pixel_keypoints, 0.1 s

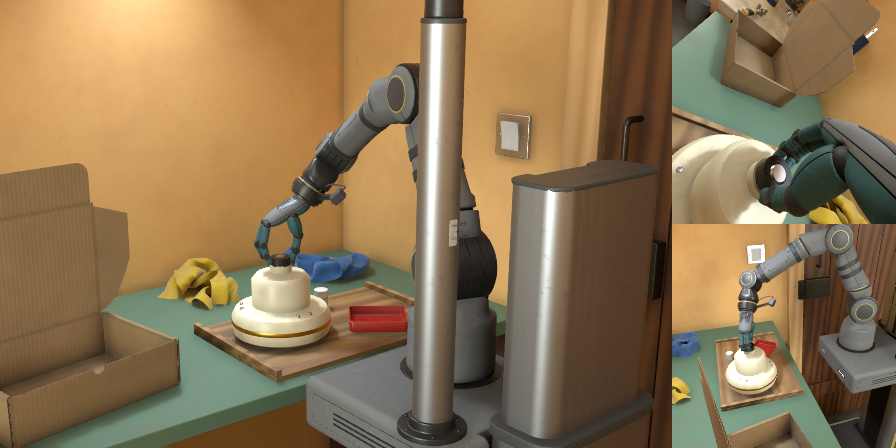R -101 61 1621, 0 97 25, -99 4 -16, 28, tips 12 19 104, 20 60 105, 5 59 105. Base. Camera 617, 0 -97 -25

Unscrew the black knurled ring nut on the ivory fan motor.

R443453499452546503436551496t503515497i499492498m500493498 B500500500
